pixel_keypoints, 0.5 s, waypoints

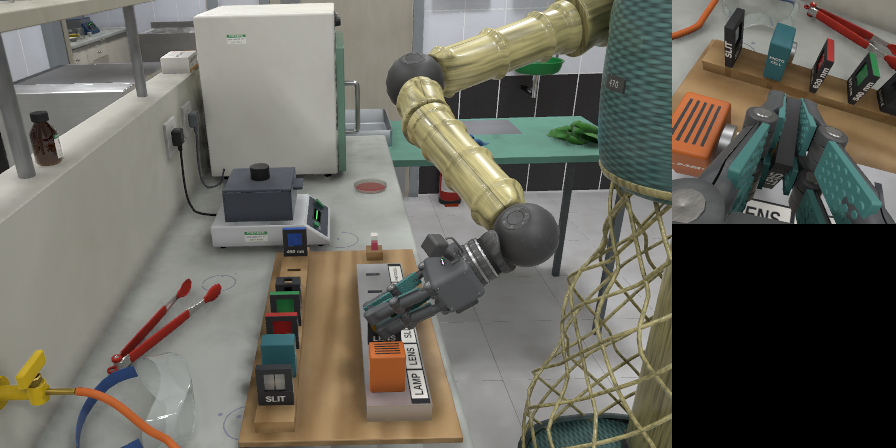R 67 135 844, -82 52 23, 0 -41 91, 10. Camera 580, -3 -91 -41

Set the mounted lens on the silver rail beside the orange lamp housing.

R615585506544655509543640503
